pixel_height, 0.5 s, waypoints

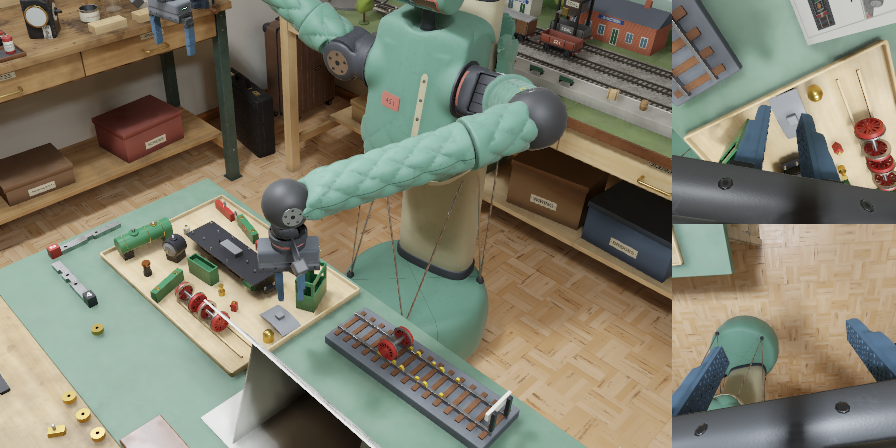R -407 718 1726, 0 100 0, -79 0 61, 110. L -80 914 1005, 0 100 0, -100 0 -7, 26. Base. Camera 1047, 0 60 80, 100 -1 0

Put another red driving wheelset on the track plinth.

R174043330 L218289106499430500500 B500500500
